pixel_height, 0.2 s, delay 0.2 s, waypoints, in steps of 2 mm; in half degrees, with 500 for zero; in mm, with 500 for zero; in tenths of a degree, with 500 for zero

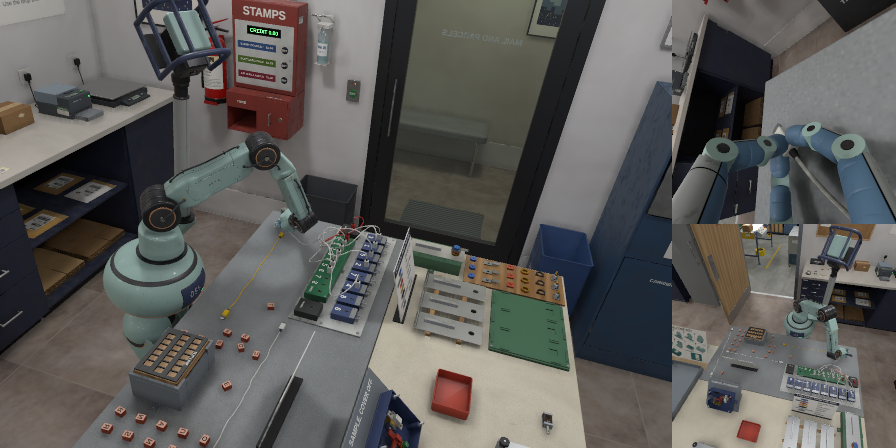R -138 1116 1795, -40 50 77, 23 87 -45, 5, tips 0 -4 142, 12 3 144, -13 3 145. Base. Camera 2023, 4 53 85, 100 -8 0

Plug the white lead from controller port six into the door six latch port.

R281213470500500500506t500511493i473489480m528489480 B500501500
